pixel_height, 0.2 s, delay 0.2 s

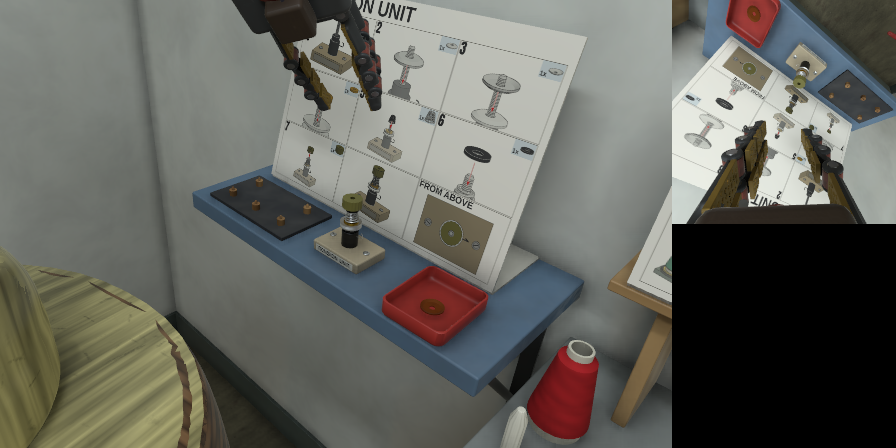R 18 178 578, 35 76 55, -94 30 18, 44. Base. Camera 409, 2 51 86, 100 -5 0

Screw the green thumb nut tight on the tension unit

done
